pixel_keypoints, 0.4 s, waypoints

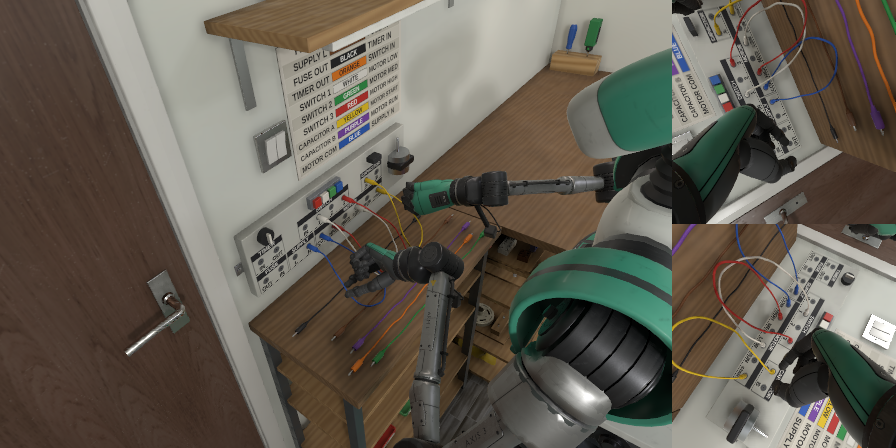R 189 -68 1081, -24 -27 93, -91 41 -12, 7, tips 15 31 124, 16 63 125, 6 43 74, -10 41 65, -22 40 58. L 30 130 908, -81 53 26, 3 47 -88, 8, tips 15 -31 124, 15 -63 125, 7 -44 74, -10 -40 66, -21 -39 60. Base. Camera 831, -9 -77 -63

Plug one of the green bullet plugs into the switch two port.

R623486517611459513598461513t500500500i500500500m500500500r500500500l500499501 L573559500528621483523605487t500500500i500500500m500500500r500500500l500500500 B500500500
